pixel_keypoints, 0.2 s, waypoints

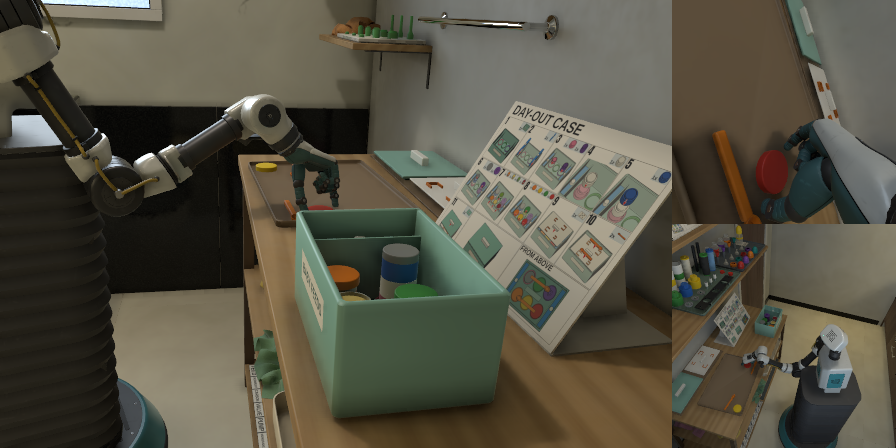R -33 -40 1230, 21 98 8, 72 -21 67, 47, tips 15 5 124, 15 89 125, 6 43 74, -10 40 66, -22 39 60. Base. Camera 1186, 4 -94 -34

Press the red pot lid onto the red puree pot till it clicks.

R471390502470479500496469503t500500500i500500500m500500500r500500500l500500500 B500500500
